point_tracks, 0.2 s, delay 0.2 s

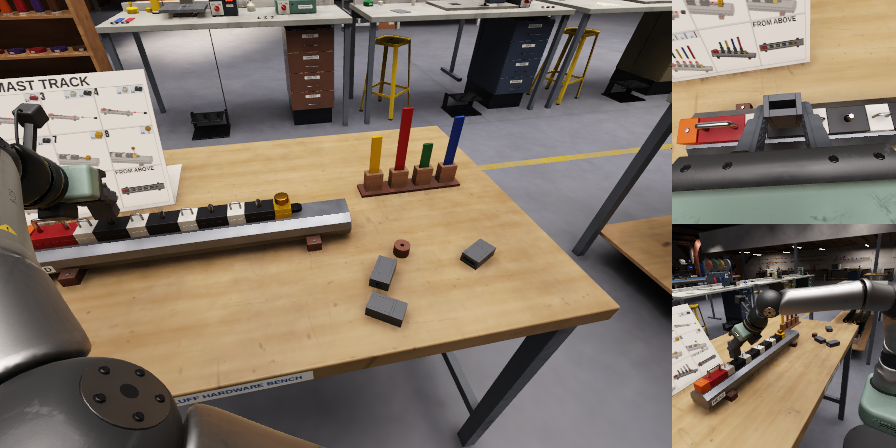R -410 -44 559, -14 8 99, 98 -13 15, 35. Base. Head -10 41. Camera 1330, 0 -76 -66
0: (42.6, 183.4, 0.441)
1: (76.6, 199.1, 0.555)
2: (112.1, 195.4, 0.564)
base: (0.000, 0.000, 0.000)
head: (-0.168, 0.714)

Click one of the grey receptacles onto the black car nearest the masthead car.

0: (50.6, 196.1, 0.454)
1: (85.4, 208.5, 0.569)
2: (113.8, 205.4, 0.575)
